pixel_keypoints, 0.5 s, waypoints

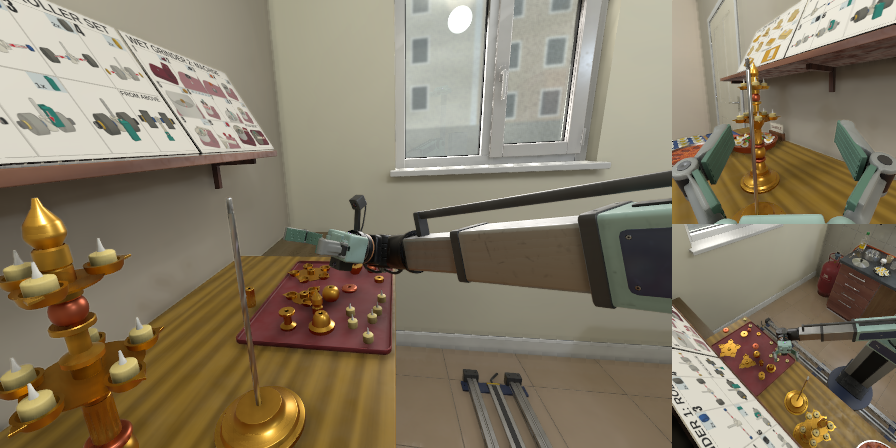R -63 27 529, -75 -15 -64, -62 -17 77, 96. Camera 403, -6 -97 -25

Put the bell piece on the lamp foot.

R526530483472560575463537560
